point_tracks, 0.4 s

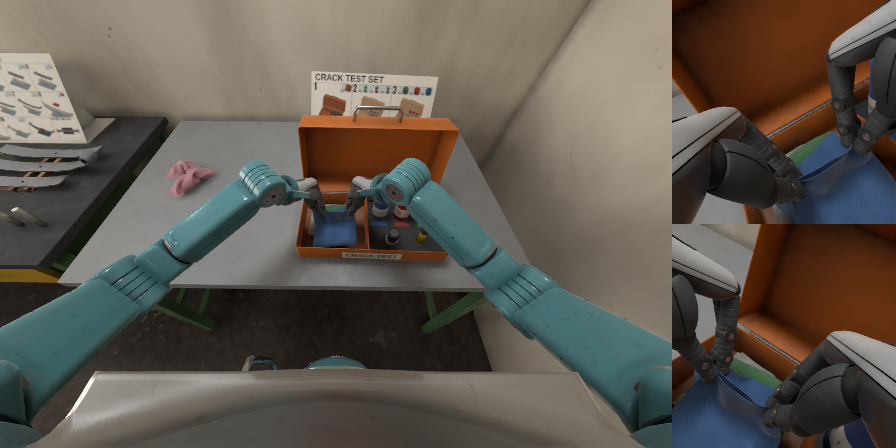R 36 -40 616, -36 62 70, -10 -77 63, 0, tips 14 37 125, 20 48 125, 3 47 126. L -43 -38 620, 36 62 70, -11 77 -63, 0, tips 15 -39 126, 21 -51 126, 5 -49 127. Base. Head 0 54. Camera 1399, 0 -58 -81
0: (368.3, 174.7, 0.532)
1: (348.7, 211.0, 0.610)
2: (347.7, 205.7, 0.622)
3: (0.014, 0.037, 0.125)
4: (0.020, 0.048, 0.125)
5: (0.003, 0.047, 0.126)
10: (299.2, 176.2, 0.536)
11: (319.0, 212.0, 0.614)
12: (320.1, 206.7, 0.626)
13: (0.015, -0.039, 0.126)
14: (0.021, -0.051, 0.126)
15: (0.005, -0.049, 0.127)
base: (0.000, 0.000, 0.000)
head: (0.001, 0.948)

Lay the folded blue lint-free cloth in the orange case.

0: (366.0, 173.5, 0.572)
1: (348.1, 210.0, 0.641)
2: (347.1, 205.5, 0.655)
3: (0.017, 0.062, 0.116)
4: (0.019, 0.033, 0.119)
5: (0.005, 0.040, 0.122)
10: (301.2, 174.7, 0.577)
11: (319.1, 211.1, 0.645)
12: (320.2, 206.6, 0.659)
13: (0.017, -0.064, 0.116)
14: (0.020, -0.036, 0.119)
15: (0.005, -0.039, 0.121)
